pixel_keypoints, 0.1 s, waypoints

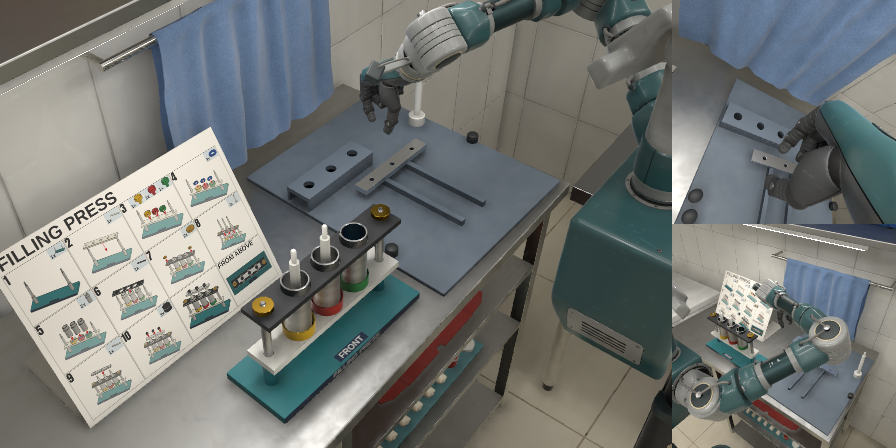R 75 -176 1324, 1 73 68, -60 -54 59, 16, tips 15 25 125, 15 68 126, 6 43 74, -10 40 66, -21 39 59. Base. Camera 1036, -1 -73 -68

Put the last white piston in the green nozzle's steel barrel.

R552231535556327534543315533t500500500i500500500m500499499r500500500l499500500 B500500500
